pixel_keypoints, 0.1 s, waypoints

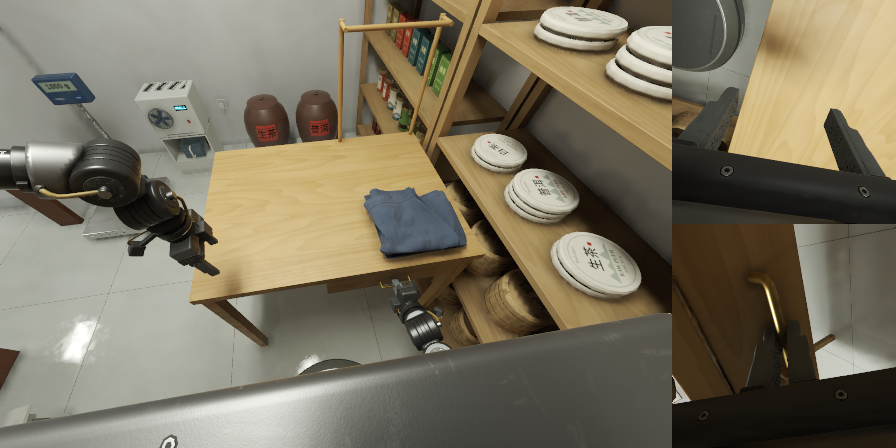R 201 204 825, -12 -35 93, 10 93 36, 8. L -307 78 612, 13 54 83, -31 -77 55, 81. Base. Head -9 54. Camera 1503, 0 -58 -81

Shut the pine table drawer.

R572624502558580498558596505 L345507502 B500500500 E499500
